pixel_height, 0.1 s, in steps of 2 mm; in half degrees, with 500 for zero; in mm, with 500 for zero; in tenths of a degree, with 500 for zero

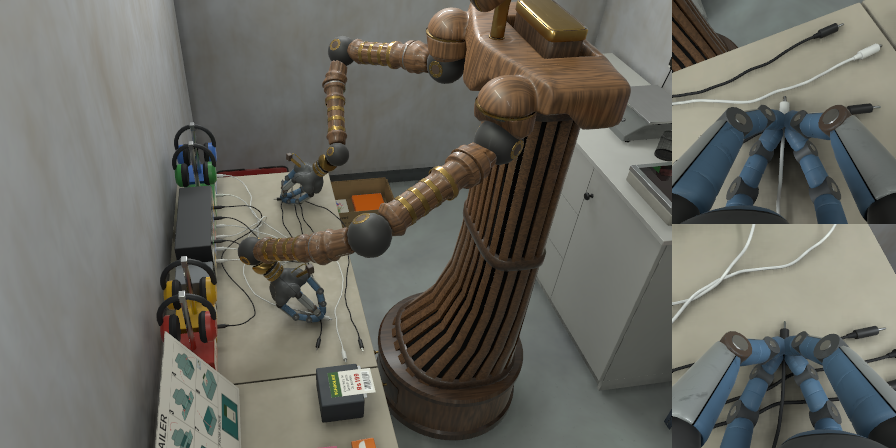R -180 1358 1823, -69 72 9, 59 49 64, 1, tips 0 -9 177, 9 0 177, 3 12 177, -11 -4 178. L -43 1357 1234, 67 72 -18, 30 -49 -82, 5, tips 0 12 177, 11 1 178, 3 -12 178, -12 2 178. Base. Camera 1381, 0 63 77, 100 -1 0

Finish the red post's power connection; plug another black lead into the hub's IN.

R284192022500492500499t500505497i488499492m497488493r512503493 L317308022500508500495t500494498i491499495m497509495r511498494 B500500500
